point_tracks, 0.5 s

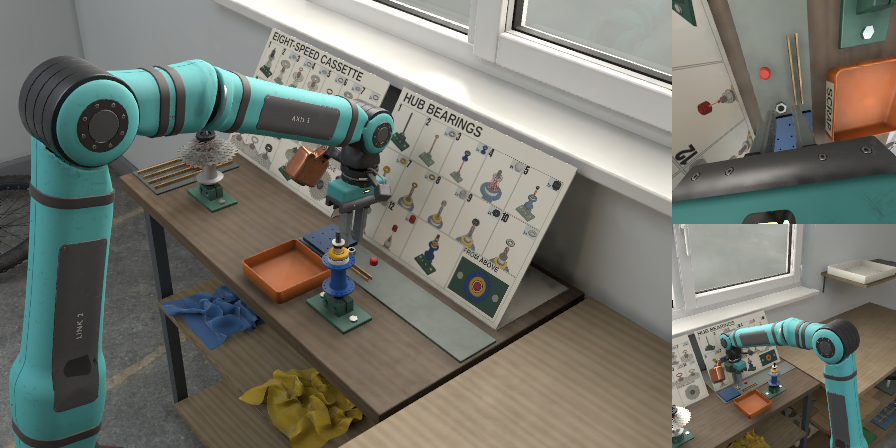R 29 25 1496, -10 88 46, -74 24 -63, 23. Camera 873, 0 -84 -54
0: (357.1, 178.8, 1.441)
1: (358.3, 233.1, 1.510)
2: (341.9, 238.8, 1.483)

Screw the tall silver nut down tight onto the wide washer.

0: (351.2, 192.4, 1.443)
1: (359.0, 242.1, 1.520)
2: (342.5, 250.5, 1.496)
